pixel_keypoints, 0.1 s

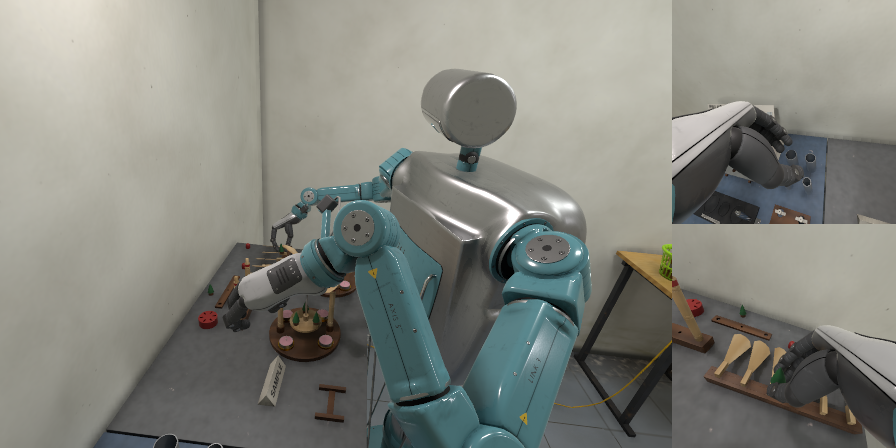R -203 91 1303, -2 100 -2, -98 -2 20, 14, tips 16 32 125, 21 61 125, 4 60 126. L -117 131 522, -31 60 74, 85 -18 50, 31, tips 15 -23 125, 22 -69 125, 4 -70 125. Base. Camera 784, 7 -89 -44

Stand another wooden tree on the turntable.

R460487503462535504457534500t500504499i500498499m500498499 L436570500439620502403636497t500501500i500499500 B500500500
